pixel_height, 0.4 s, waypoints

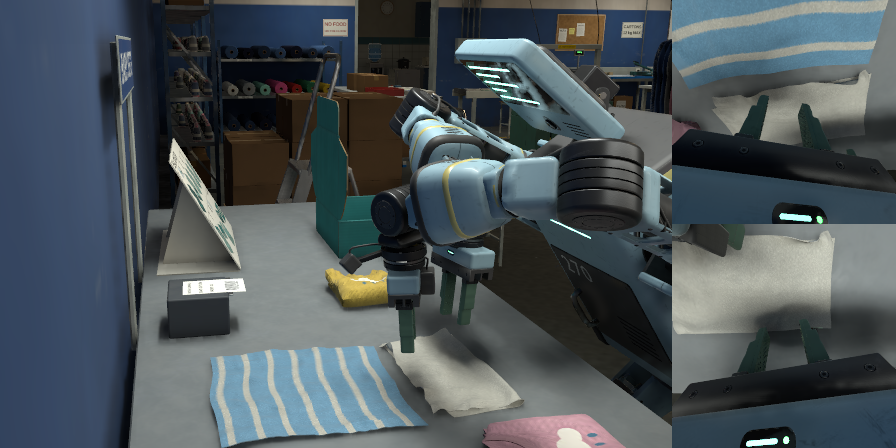R 203 438 1141, -8 100 -2, -44 -2 90, 40. L 115 447 1050, 8 100 1, 15 -2 99, 40. Base. Camera 515, 0 24 97, 100 0 0

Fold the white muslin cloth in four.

R477345039496517502500 L419353038497449494500 B500500500
